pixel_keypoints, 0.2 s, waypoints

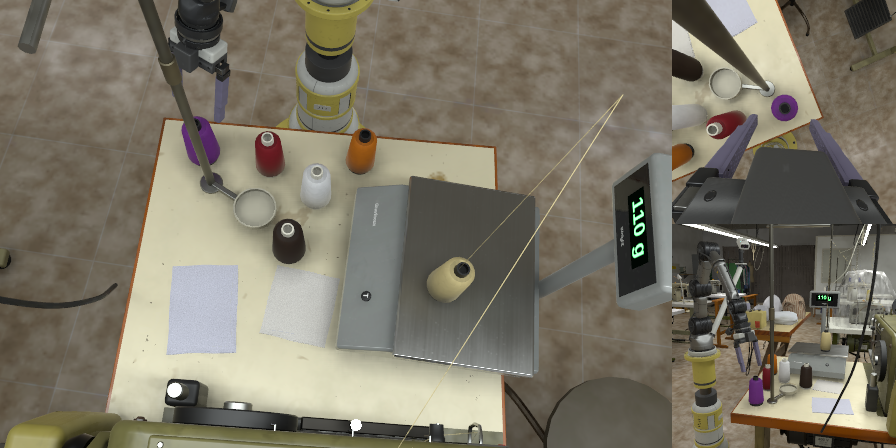R -235 -208 977, -20 56 80, -85 -51 15, 77. Camera 1013, 5 -35 -94

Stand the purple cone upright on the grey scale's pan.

R359246515385345517338310513
